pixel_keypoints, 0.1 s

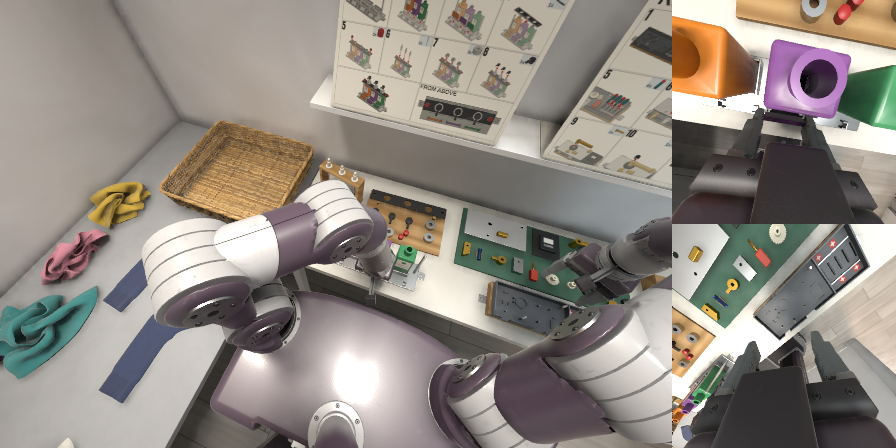R 524 141 620, 0 50 86, 59 70 -40, 74. L 110 136 812, 9 26 96, 94 31 -17, 55. Base. Camera 822, 0 -51 -86

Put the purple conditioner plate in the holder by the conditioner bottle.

R772561500 L538561505547572505526562504 B500500500
